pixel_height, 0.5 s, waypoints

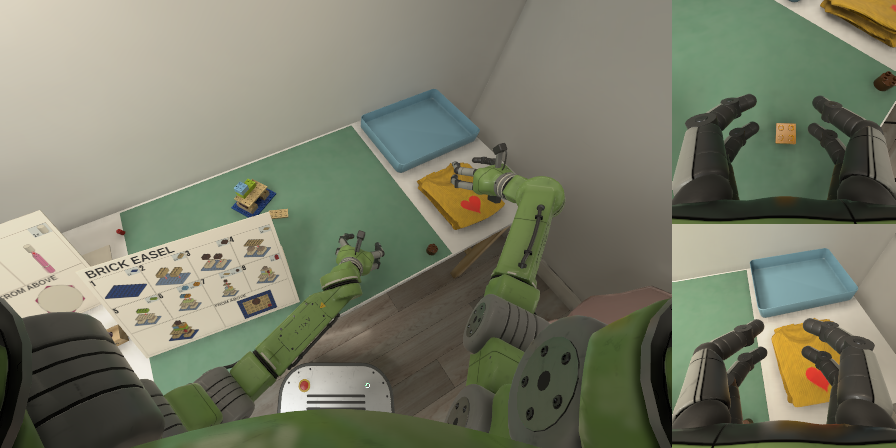R 358 648 546, -21 57 79, 97 0 26, 42, tips 19 -29 147, 18 29 146, -18 29 147, -18 -29 147. L 75 795 381, 26 67 70, 93 1 -36, 62, tips 18 39 147, 18 -39 147, -18 -39 147, -18 39 147. Base. Head 0 60. Camera 870, 0 87 50, 100 0 0

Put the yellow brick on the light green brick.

R465168222500500500500t500499500i500500500m500499499r500500500 L361247065500500499501t500500500i500500500m500500500r500500500 B500500500
